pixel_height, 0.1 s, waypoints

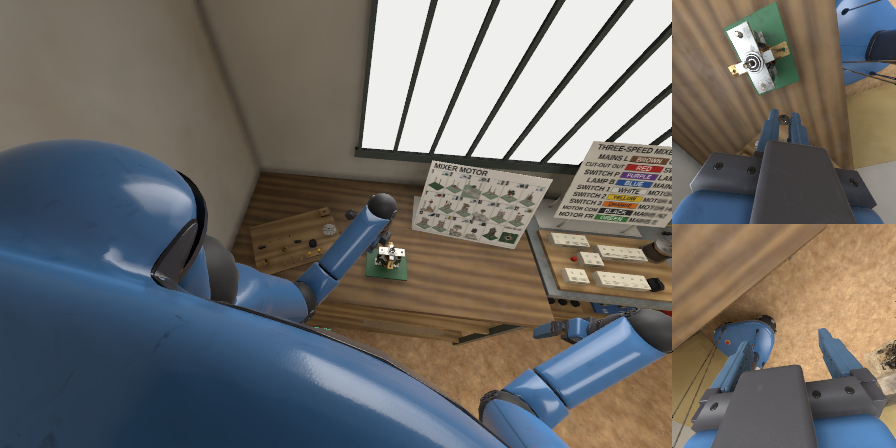R 592 720 76, 0 100 0, 87 0 -50, 94. L 119 742 376, 0 100 0, -61 0 -79, 17. Base. Head 30 58. Camera 921, 0 85 53, 100 0 0

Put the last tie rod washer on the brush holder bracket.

R558343202 L397245179500484499498 B500500500 E498500
